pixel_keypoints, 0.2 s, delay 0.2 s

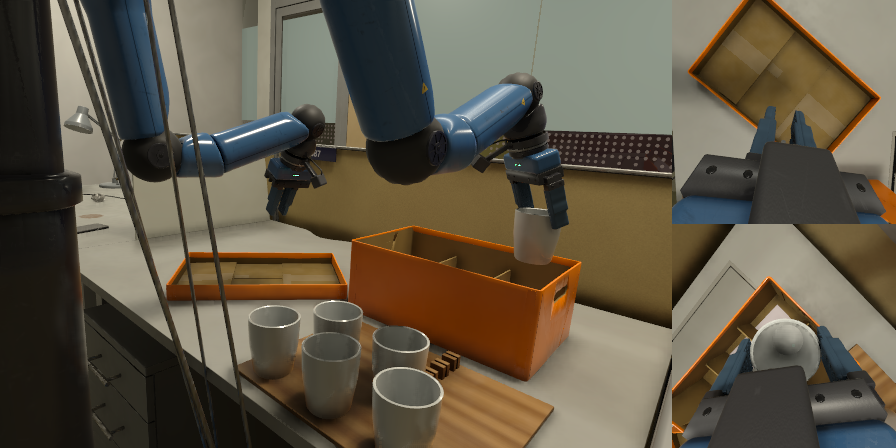R 380 -16 785, 32 91 26, 19 21 -96, 81. L -139 -37 1010, -36 80 49, 78 -3 63, 22. Base. Camera 387, 5 -98 -21

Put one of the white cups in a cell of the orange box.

R697392540690474535725487555 L437407527425467526412469520 B500500500
